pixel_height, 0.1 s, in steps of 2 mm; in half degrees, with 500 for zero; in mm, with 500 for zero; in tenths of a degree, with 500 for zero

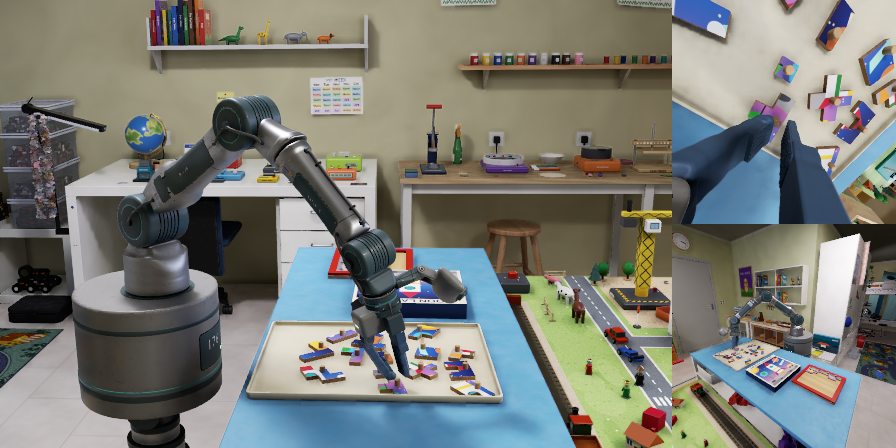R 117 629 1377, 25 96 10, 89 -27 37, 15. Base. Camera 1475, 0 24 97, 100 1 0

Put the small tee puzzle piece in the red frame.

R399369423 B500500500
